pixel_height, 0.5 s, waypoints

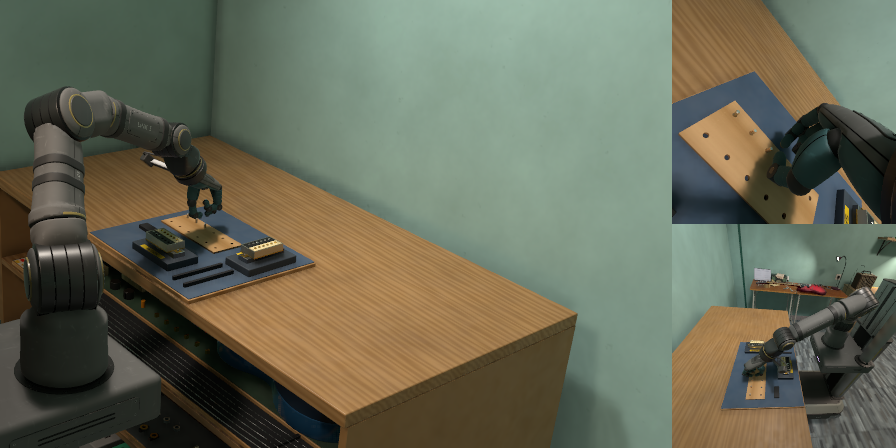R -189 804 1901, 0 100 -1, 67 1 74, 2, tips 14 29 90, 15 50 92, 6 37 62. Base. Camera 843, 4 38 92, 100 -10 0

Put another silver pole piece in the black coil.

R205225019501501499499t500500500i500499500m500500500 B500500500
